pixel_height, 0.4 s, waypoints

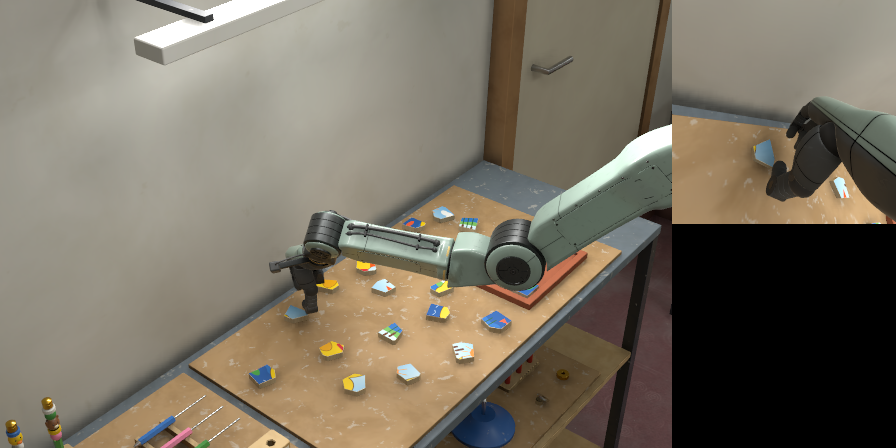R -94 1177 1545, 0 100 0, -29 0 96, 29, tips 22 23 129, 22 90 131, 8 52 90, -14 48 80. Base. Camera 1227, -1 54 84, 100 2 0

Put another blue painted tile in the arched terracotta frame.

R294308029500500500501t500499500i500500500m500500500r500499500
